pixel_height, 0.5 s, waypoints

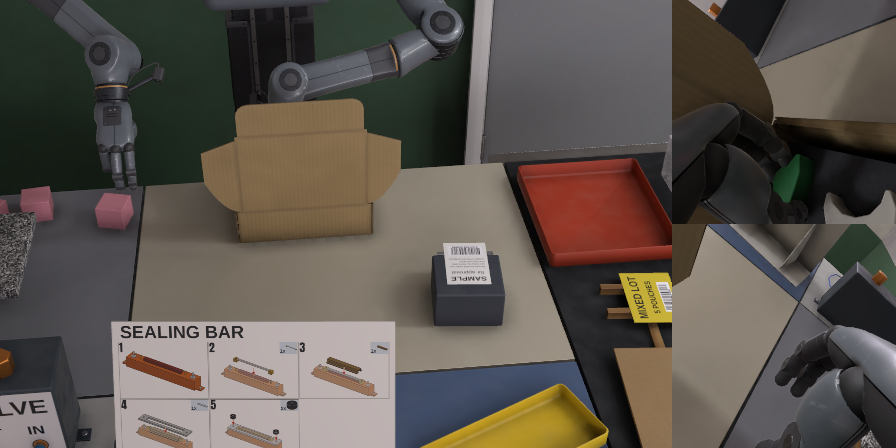R -419 1111 1595, 0 100 0, 8 0 -100, 52, tips 17 12 123, 27 81 124, 6 81 124, -13 40 67. L -158 1183 1614, 13 98 -17, 53 8 85, 29, tips 17 -26 123, 26 -71 125, 6 -71 124, -14 -43 56. Base. Camera 1256, -1 61 79, 100 2 0

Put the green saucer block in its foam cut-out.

R128172144499499500499t499501500i500500500m500500500r500500500 L268197064500501500486t502487497i500506499m500507498r500501500 B501500500
